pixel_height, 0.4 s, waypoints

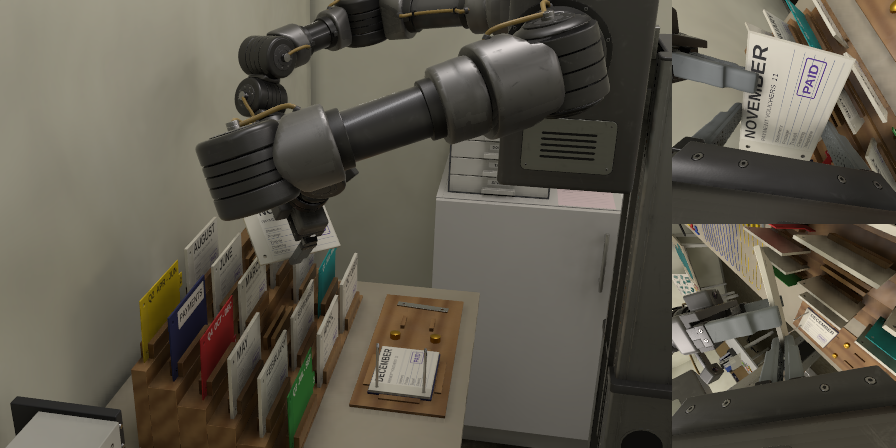R -68 528 1389, 32 68 -66, -29 73 61, 5. L -85 559 1334, -30 73 62, 35 69 -64, 104. Base. Camera 830, 0 38 92, 100 0 0

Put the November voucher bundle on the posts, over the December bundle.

R296199302500500501524 L285228270500500500492 B500500500
